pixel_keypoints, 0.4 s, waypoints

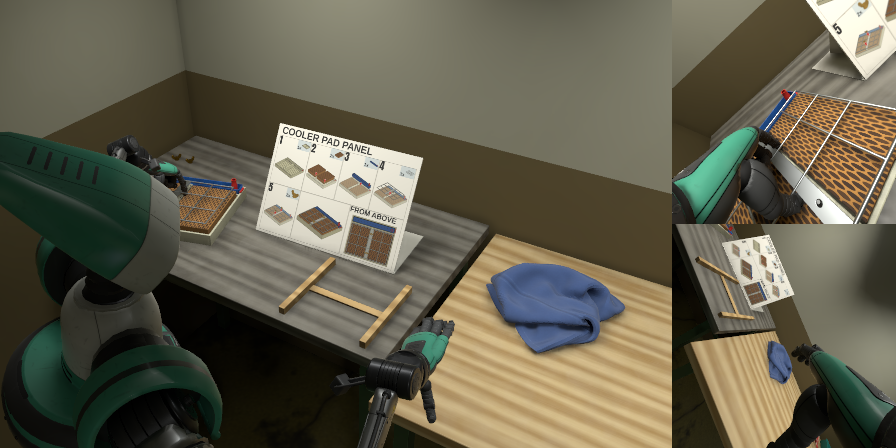R 168 261 1210, 47 60 65, 9 -77 64, 96, tips 15 -33 109, 21 127 110, 4 128 111, -12 128 107, -30 122 87. L -464 -72 1980, 3 84 54, -65 42 -63, 45, tips 16 -10 124, 15 -97 126, 6 -45 63, -10 -43 56, -22 -42 51. Base. Camera 1923, -1 -83 -56

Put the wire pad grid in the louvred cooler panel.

R568674500t500499499i500501499m500500500r500500500l500501499 L328399497324464496345448498t498509500i500495499m500501503r500502502l500501502
